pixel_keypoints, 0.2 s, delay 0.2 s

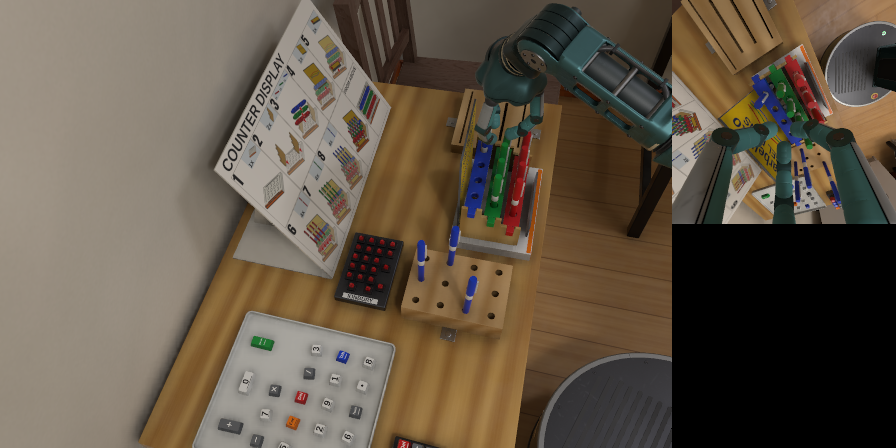R 257 -149 972, 6 56 83, 24 80 -56, 19, tips 0 -18 152, 15 9 152, -15 9 153. Base. Camera 936, -11 -56 -82

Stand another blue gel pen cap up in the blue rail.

R679353443661420451673452447t500500500i500500500m499500500
